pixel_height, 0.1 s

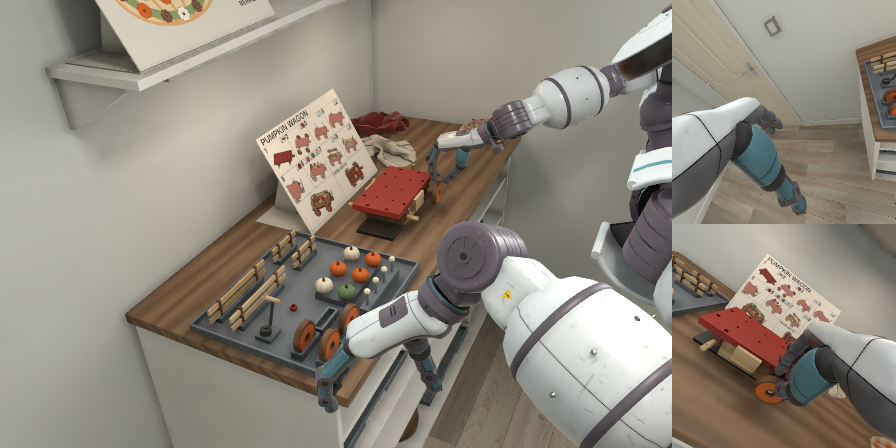R 251 789 1488, -26 96 14, -87 -29 40, 11, tips 21 41 153, 33 72 155, 9 72 154. L 28 629 574, -1 100 0, 100 1 8, 119, tips 21 14 152, 30 -130 154, 6 -130 154. Base. Camera 897, -3 53 85, 100 6 0

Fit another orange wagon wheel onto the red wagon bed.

R441173114507480499513t500494500i500508500m500507500 L381386269500500500500 B500500500
